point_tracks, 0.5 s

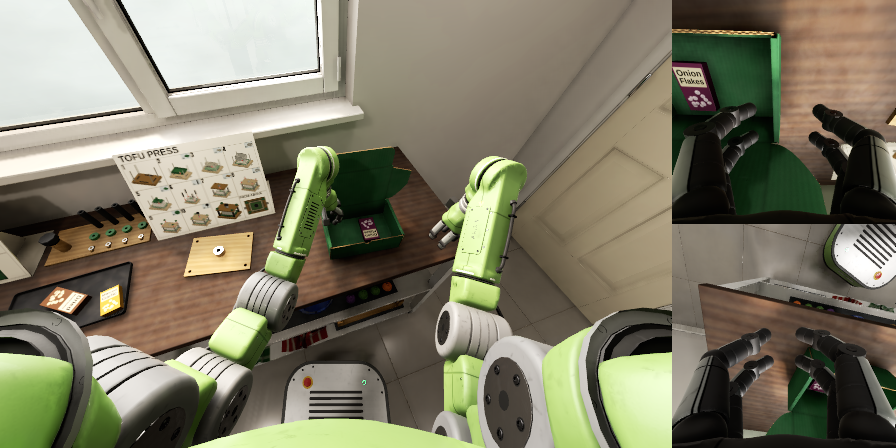R 319 38 687, -2 51 86, -85 44 -28, 27, tips 18 -21 147, 18 21 147, -18 21 146, -18 -21 147. L -46 -16 749, -2 46 89, -98 17 -11, 62, tips 19 39 146, 18 -39 147, -18 -39 146, -18 39 147. Base. Head 0 54. Camera 718, 0 -59 -81
0: (463.7, 213.5, 0.584)
1: (449.1, 232.2, 0.694)
2: (437.8, 239.5, 0.680)
3: (0.018, -0.021, 0.147)
4: (0.018, 0.021, 0.147)
5: (-0.018, 0.021, 0.146)
6: (-0.018, -0.021, 0.147)
10: (319.3, 197.1, 0.643)
11: (308.0, 220.3, 0.744)
12: (333.3, 215.9, 0.754)
13: (0.019, 0.039, 0.146)
14: (0.018, -0.039, 0.147)
15: (-0.018, -0.039, 0.146)
16: (-0.018, 0.039, 0.147)
base: (0.000, 0.000, 0.000)
head: (-0.001, 0.943)

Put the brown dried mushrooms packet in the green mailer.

0: (463.5, 213.5, 0.584)
1: (449.1, 232.2, 0.693)
2: (437.6, 239.4, 0.680)
4: (0.018, 0.021, 0.146)
6: (-0.018, -0.021, 0.146)
10: (272.9, 205.7, 0.628)
11: (267.2, 228.7, 0.728)
12: (293.5, 223.4, 0.740)
16: (-0.018, 0.040, 0.147)
